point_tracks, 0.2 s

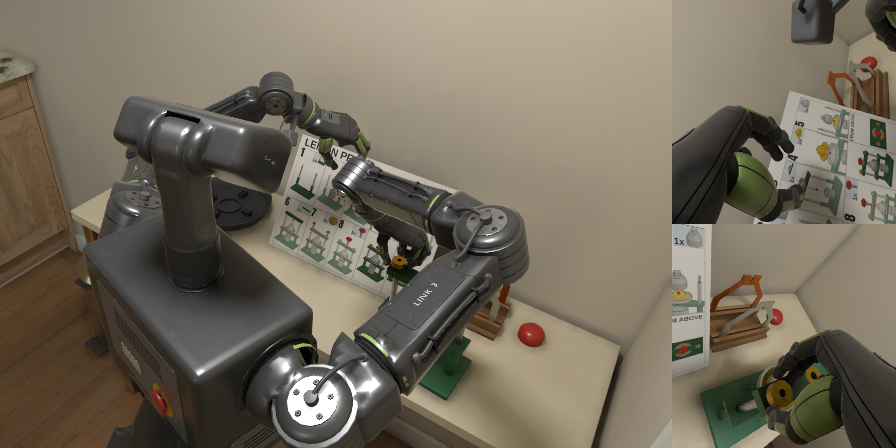R 124 70 1116, -6 78 62, 100 0 10, 29, tips 15 25 124, 24 69 126, 6 69 125, -10 43 56, -22 41 51. L 21 -130 1208, 16 62 77, -99 14 9, 34, tips 14 -22 124, 24 -71 125, 6 -71 125, -10 -40 66, -21 -39 60. Base. Camera 977, 7 -78 -62
0: (406.7, 210.1, 1.041)
1: (385.7, 258.5, 1.113)
2: (410.4, 258.4, 1.118)
3: (0.015, 0.025, 0.124)
4: (0.024, 0.069, 0.126)
5: (0.006, 0.069, 0.125)
6: (-0.010, 0.043, 0.056)
7: (-0.022, 0.041, 0.051)
10: (336.1, 119.3, 1.115)
11: (332.3, 163.9, 1.210)
12: (357.3, 160.0, 1.206)
13: (0.014, -0.022, 0.124)
14: (0.024, -0.071, 0.125)
15: (0.006, -0.071, 0.125)
16: (-0.010, -0.040, 0.066)
17: (-0.021, -0.039, 0.060)
base: (0.000, 0.000, 0.000)

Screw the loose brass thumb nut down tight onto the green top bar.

0: (407.1, 210.3, 1.040)
1: (388.0, 262.9, 1.103)
2: (408.3, 254.5, 1.127)
3: (0.015, 0.024, 0.124)
4: (0.024, 0.070, 0.126)
6: (-0.010, 0.041, 0.059)
7: (-0.022, 0.040, 0.054)
10: (336.1, 119.3, 1.115)
11: (332.3, 163.9, 1.210)
12: (357.4, 160.0, 1.205)
13: (0.015, -0.021, 0.124)
14: (0.024, -0.072, 0.125)
17: (-0.021, -0.039, 0.059)
